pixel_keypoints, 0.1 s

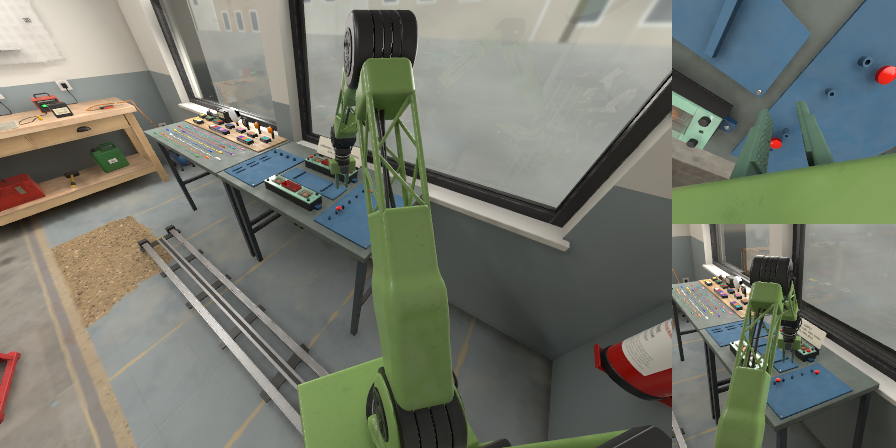R 27 -173 1061, 0 75 66, 96 -18 21, 32. Base. Head -16 42. Camera 1474, 0 -74 -67

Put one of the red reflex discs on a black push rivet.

R519409517512444517523442515 B500500500
